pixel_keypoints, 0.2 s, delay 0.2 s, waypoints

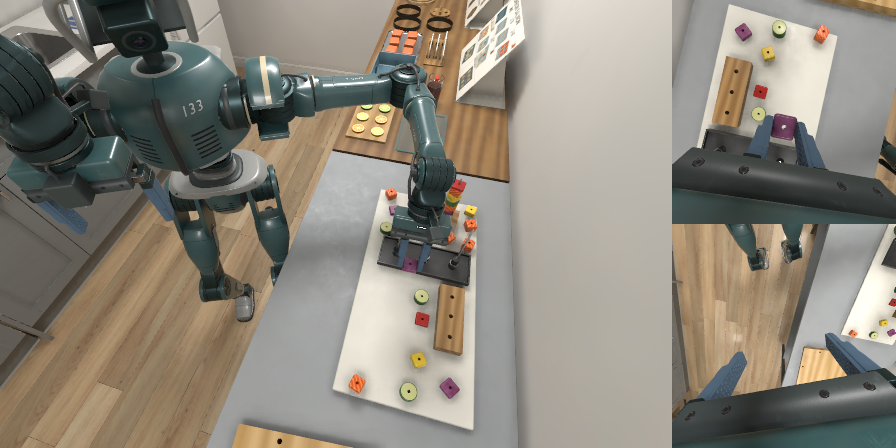R -302 -9 462, 1 58 81, 98 -15 9, 110. L 163 84 709, -8 84 54, -97 -20 16, 31. Base. Camera 1659, -1 -58 -81

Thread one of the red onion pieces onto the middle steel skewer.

R229394500 L613420489587493490608499492 B500500500
